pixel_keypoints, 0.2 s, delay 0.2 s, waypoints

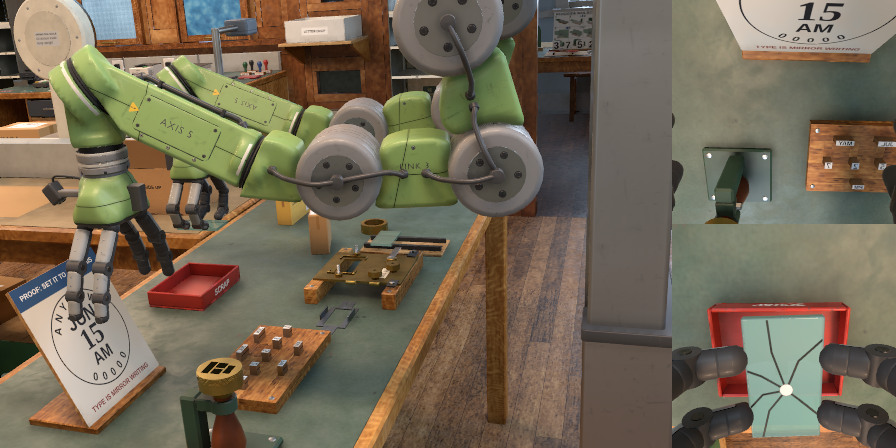R -237 4 1371, 7 95 30, -31 31 -90, 37, tips 18 -27 131, 18 27 130, -18 27 130, -18 -26 130. L -266 79 970, 7 95 30, 33 -31 89, 126, tips 18 74 147, 18 -74 147, -18 -74 147, -18 74 147. Base. Camera 535, -7 -95 -30

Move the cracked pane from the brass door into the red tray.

R358404500372496495361507505t500507497i500492498m500491497r500508497 L274456500320561500254628500 B500500500
